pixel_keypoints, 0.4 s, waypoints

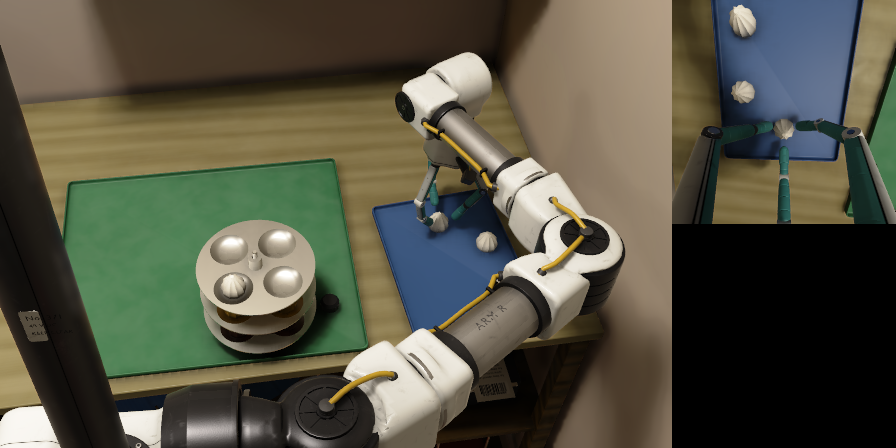R 183 -22 1483, -1 65 76, -97 -20 16, 40, tips 0 -26 199, 23 14 199, -23 13 199. Base. Camera 1164, 1 -65 -76

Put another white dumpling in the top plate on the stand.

R608423511616496511586488511t500501499i499499500m502499499 B500500500
